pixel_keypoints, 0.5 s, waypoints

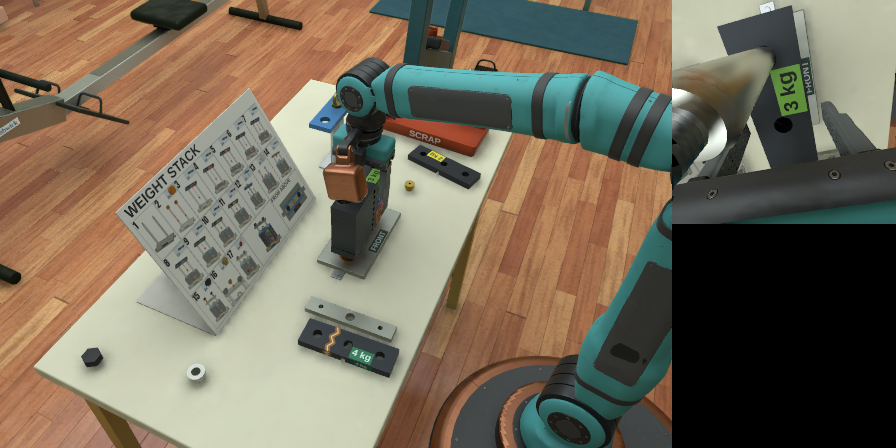R 52 -79 1147, 0 70 71, 90 31 -30, 78. Base. Camera 914, 0 -71 -71

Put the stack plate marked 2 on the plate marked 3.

R532282431509356438551377433 B500500500
